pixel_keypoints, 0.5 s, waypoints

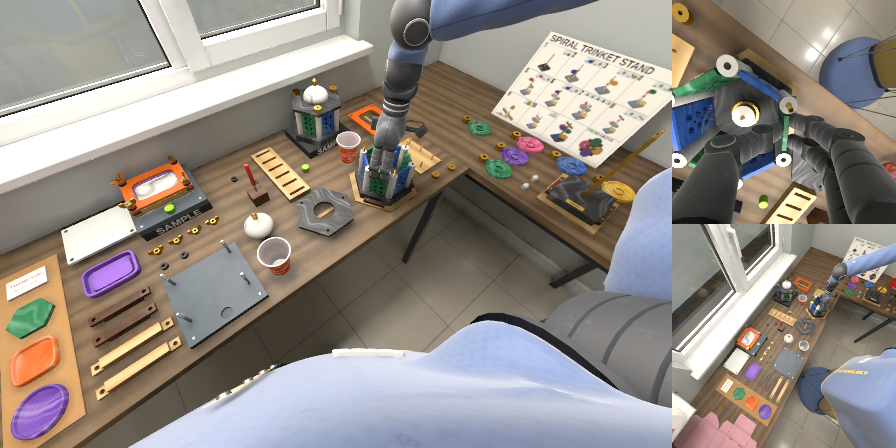R 131 -150 736, -3 64 77, -37 71 -60, 3, tips 0 -12 176, 15 13 178, -15 13 178. Base. Camera 649, 0 -56 -83

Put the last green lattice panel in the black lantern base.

R553361492547414497543423490t500495500i500504500m500504500 B500500500
